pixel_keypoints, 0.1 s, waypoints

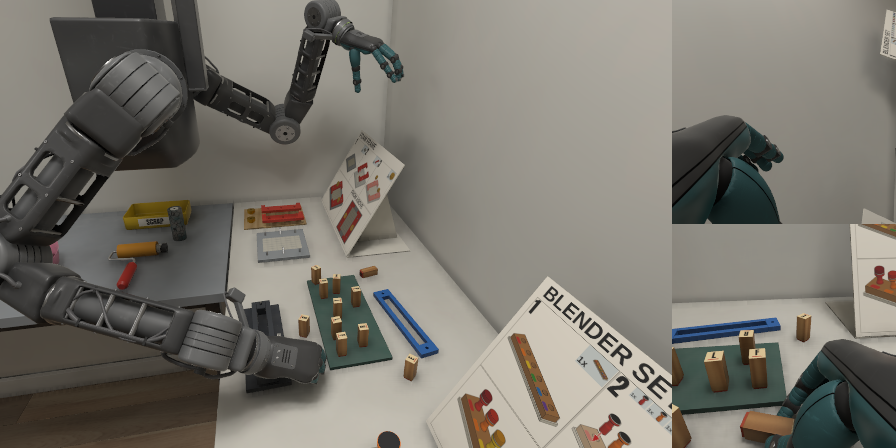R -52 258 704, 12 51 85, 99 4 -16, 4, tips 16 33 124, 15 61 125, 6 44 71, -10 40 62. L 101 -359 967, 34 86 38, -74 -1 67, 96, tips 15 12 123, 21 -106 124, 4 -106 125, -13 -107 122. Base. Camera 562, 1 -90 -44

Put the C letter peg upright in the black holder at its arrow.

R467622468466669456477668462t500507498i501494498m500500496r500500497 L524215500521296499557280500 B500500500
